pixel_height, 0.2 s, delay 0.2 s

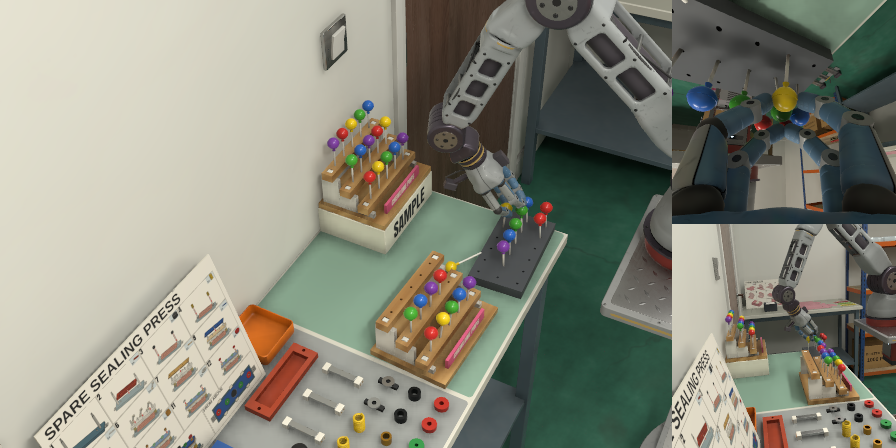R 294 1253 1393, 57 82 -1, 3 -1 100, 20, tips 18 -17 147, 18 20 146, -18 6 146, -18 -6 146. Base. Camera 1350, -4 68 73, 100 7 0

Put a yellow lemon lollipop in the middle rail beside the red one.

R502203133498487498485t500505499i500493498m500494498r500506498
